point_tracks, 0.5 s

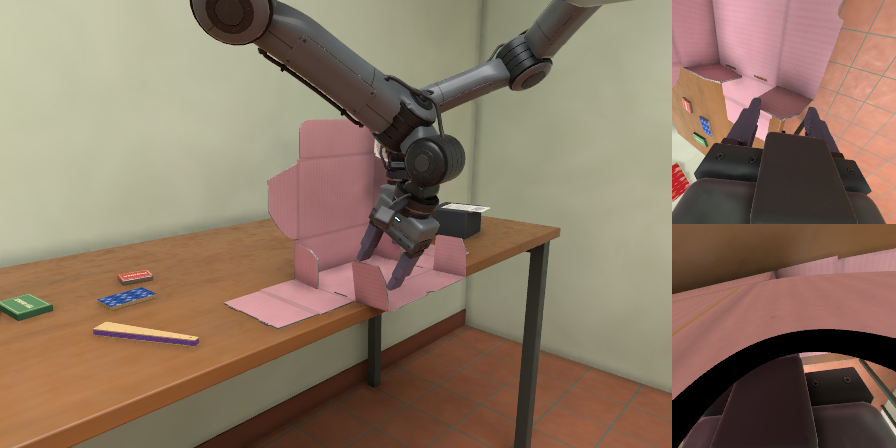R 143 32 1093, 0 97 23, 71 -16 69, 2. L 74 72 816, -33 79 52, 63 59 -50, 64. Base. Camera 326, 0 -98 -22
0: (400.8, 184.2, 1.066)
1: (395.9, 238.4, 1.086)
2: (402.0, 236.7, 1.101)
10: (408.9, 208.2, 0.754)
11: (396.8, 282.8, 0.795)
12: (362.8, 250.6, 0.837)
base: (0.000, 0.000, 0.000)

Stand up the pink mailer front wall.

0: (403.5, 191.8, 1.065)
1: (399.3, 245.9, 1.085)
2: (404.9, 244.2, 1.099)
10: (395.5, 200.0, 0.767)
11: (388.1, 275.4, 0.803)
12: (353.8, 246.2, 0.848)
